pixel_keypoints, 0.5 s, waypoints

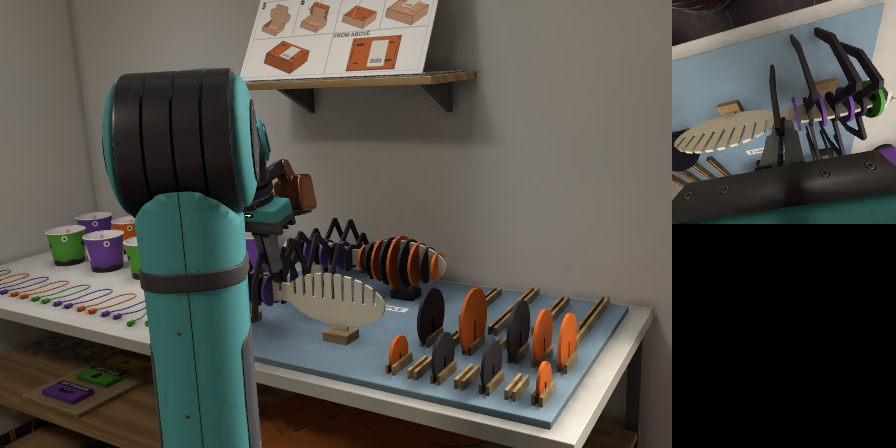R -110 69 1237, 20 88 42, -84 -7 54, 4. Camera 475, -6 -97 -22

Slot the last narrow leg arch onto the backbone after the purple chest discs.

R421497506442588507434586505
